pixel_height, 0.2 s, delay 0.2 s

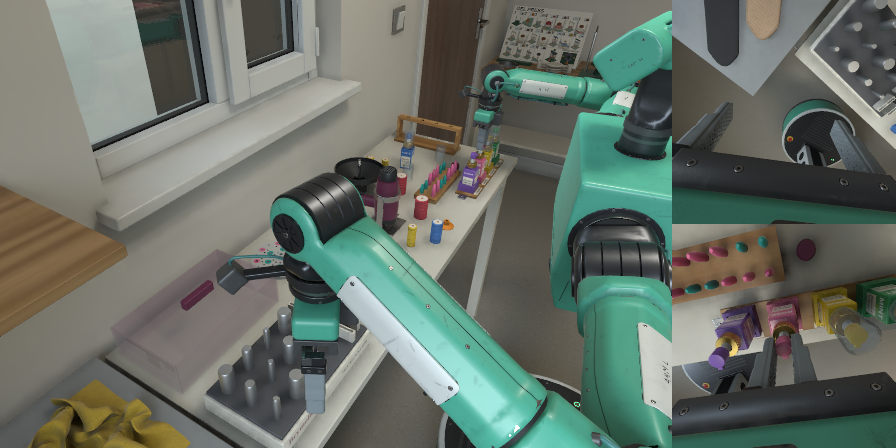R 455 653 1396, -1 100 0, 55 1 84, 17. L -22 469 393, -2 100 -1, 3 1 100, 110. Base. Camera 783, 0 56 83, 100 0 0

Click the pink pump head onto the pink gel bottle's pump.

R481144130499500499511 L318359315 B500500500
